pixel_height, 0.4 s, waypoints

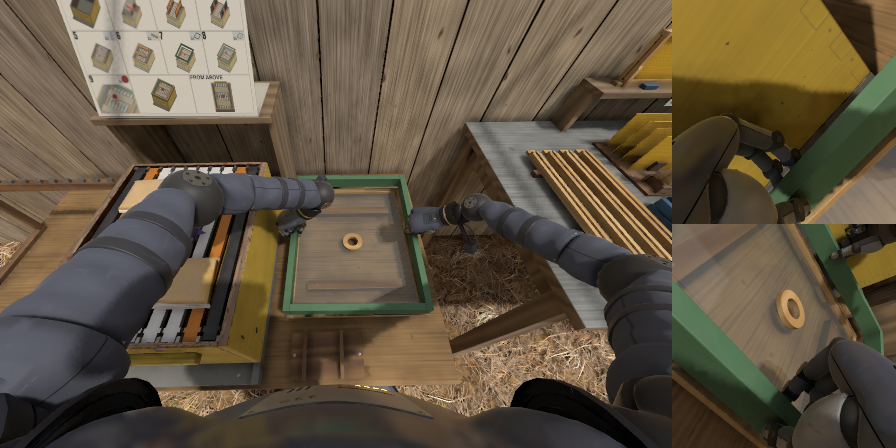R 256 668 445, -1 94 34, -100 0 -3, 4, tips 16 33 124, 16 60 125, 7 44 64, -10 41 57, -21 40 52. L -140 667 439, 0 99 -12, 99 -2 -15, 12, tips 20 -32 124, 31 -61 125, 8 -58 124, -10 -41 57, -21 -41 52. Base. Head 0 54. Camera 740, 0 81 58, 100 0 0

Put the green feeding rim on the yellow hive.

R415223119500501500496t506542476i509462476m500501499r499503498l500502499 L291225120501501500488t500458477i488523489m497518490r500500500l501501501 B500500500
